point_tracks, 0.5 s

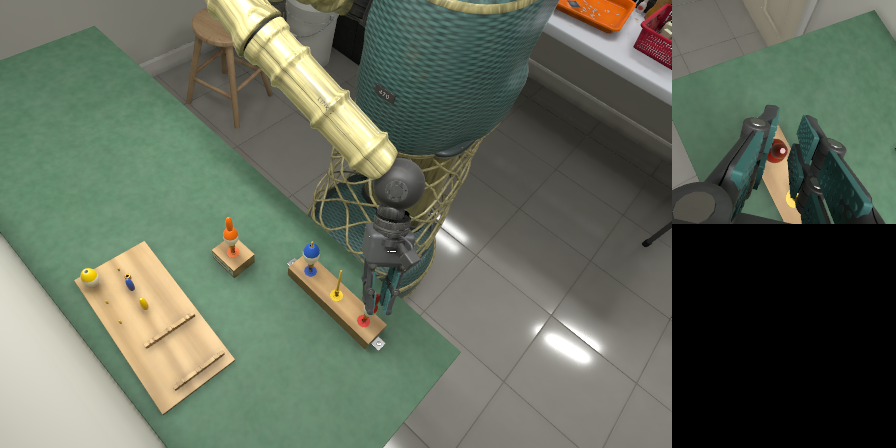R 78 142 861, -12 91 40, -98 -5 -17, 21. Base. Camera 1735, 13 -55 -82
0: (387.1, 241.7, 0.813)
1: (387.0, 298.8, 0.865)
2: (366.1, 298.2, 0.858)
base: (0.000, 0.000, 0.000)

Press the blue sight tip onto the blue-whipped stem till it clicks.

0: (378.4, 241.3, 0.811)
1: (381.6, 298.4, 0.862)
2: (360.4, 298.3, 0.857)
